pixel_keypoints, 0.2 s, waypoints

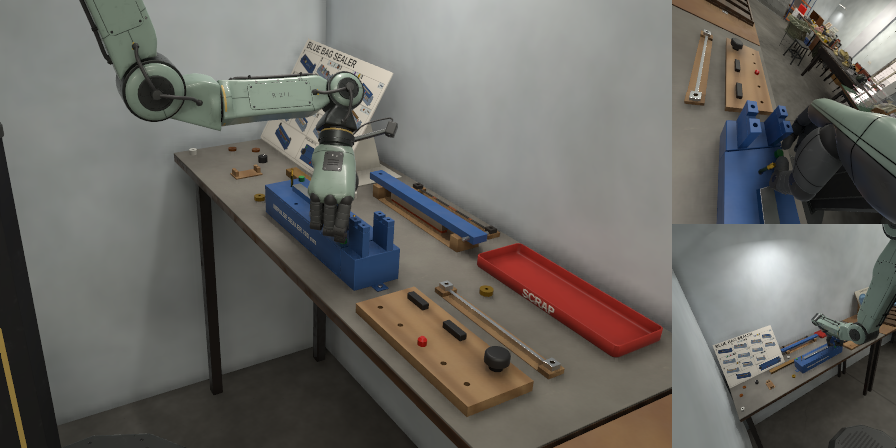R 8 24 1321, -1 90 45, -14 44 -89, 7, tips 22 34 128, 25 68 130, 8 52 89, -13 49 80. Base. Camera 671, 2 -90 -43

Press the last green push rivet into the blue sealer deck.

R504427499505512500502524500t500499501i500496500m500500501r500500501 B500500500
